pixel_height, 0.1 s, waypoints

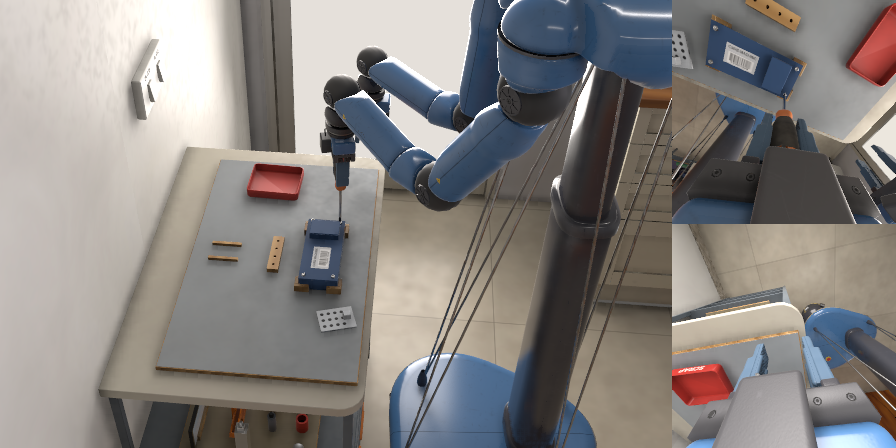R 91 1367 1844, 0 100 0, 99 0 -10, 50. L 16 1273 1573, 0 100 0, -15 0 99, 33. Base. Camera 1468, 0 67 74, 100 0 0

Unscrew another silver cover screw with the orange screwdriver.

R368136101499500500500 L340174195500582500467 B499501500
